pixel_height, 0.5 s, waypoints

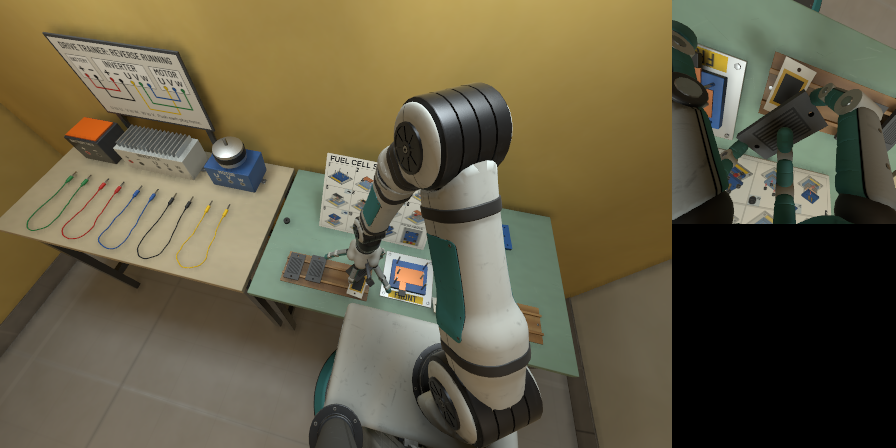R 86 856 350, -1 100 0, -66 0 75, 147, tips 0 -119 127, 55 -16 148, 69 95 129, 6 -7 134, -56 -16 147. Base. Camera 963, 0 86 51, 100 0 0

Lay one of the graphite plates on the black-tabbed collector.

R392265108500553499499t500500501i488502499m500500500r500500501l513502499 B500500500
